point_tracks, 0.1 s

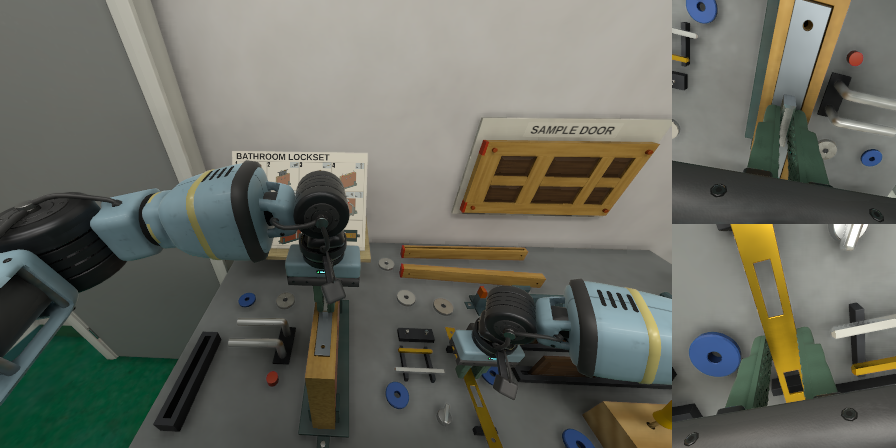R 288 321 524, -2 82 57, -100 -3 1, 23. L -18 144 435, 1 82 57, -100 -2 4, 8. Base. Head 2 35. Camera 1429, 0 -82 -57
0: (488.5, 340.9, 0.455)
1: (477.1, 370.8, 0.523)
2: (457.3, 370.0, 0.524)
10: (322.6, 253.1, 0.367)
11: (317.1, 302.5, 0.436)
12: (332.8, 303.0, 0.435)
base: (0.000, 0.000, 0.000)
head: (0.034, 0.604)

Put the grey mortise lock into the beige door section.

0: (488.6, 341.2, 0.454)
1: (472.1, 370.9, 0.523)
2: (462.6, 370.6, 0.524)
10: (323.0, 254.3, 0.364)
11: (320.0, 303.6, 0.434)
12: (331.0, 303.9, 0.433)
head: (0.034, 0.602)
